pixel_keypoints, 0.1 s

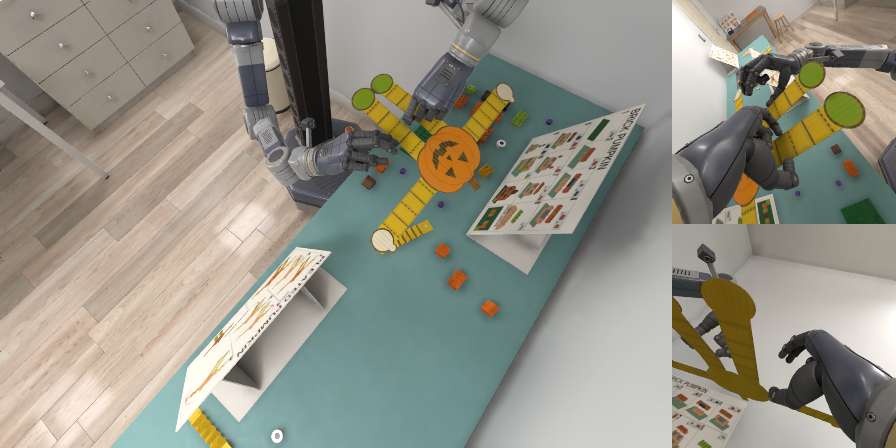R 101 -140 661, 98 16 8, 12 -25 -96, 48, tips 15 15 124, 24 78 125, 6 78 125, -10 40 66, -22 39 60. L 179 -238 713, -4 29 96, 65 -72 25, 24, tips 17 -20 107, 17 -73 108, 6 -45 63, -10 -43 56, -22 -42 51. Base. Camera 920, -4 -37 -93

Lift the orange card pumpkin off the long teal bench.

R496380500549405499558386508t500502500i500498500m500498500r500500499l500500500 L600275500585328497577341503t500490497i501510496m500500501r500501500l501500500 B500500500
